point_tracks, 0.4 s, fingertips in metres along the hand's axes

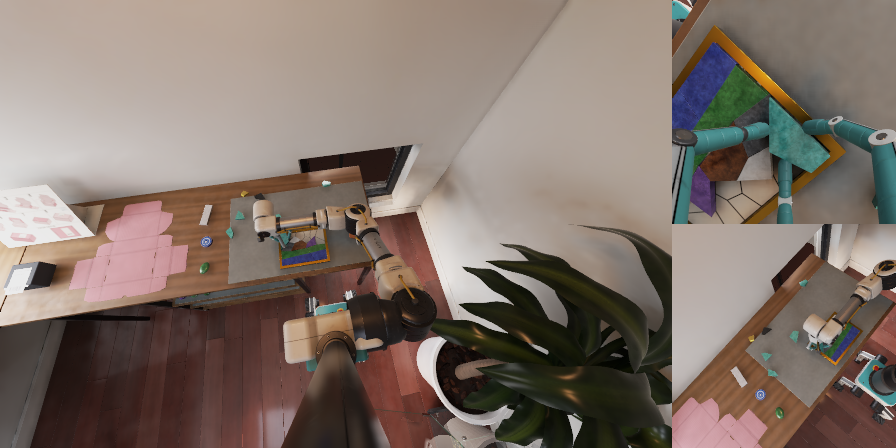R -259 88 1135, 8 47 88, -38 -80 46, 40, tips 0 -24 199, 25 15 199, -23 15 199. Base. Camera 1969, 0 -40 -92
0: (276.5, 229.9, 1.030)
1: (285.5, 245.4, 1.122)
2: (282.3, 235.4, 1.149)
3 thumb: (0.000, -0.024, 0.199)
4 index: (0.025, 0.015, 0.199)
5 middle: (-0.023, 0.015, 0.199)
base: (0.000, 0.000, 0.000)

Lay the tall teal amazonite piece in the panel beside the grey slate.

0: (276.5, 230.0, 1.030)
1: (285.8, 246.1, 1.120)
2: (282.1, 234.8, 1.152)
3 thumb: (0.000, -0.028, 0.198)
4 index: (0.028, 0.017, 0.200)
5 middle: (-0.027, 0.017, 0.199)
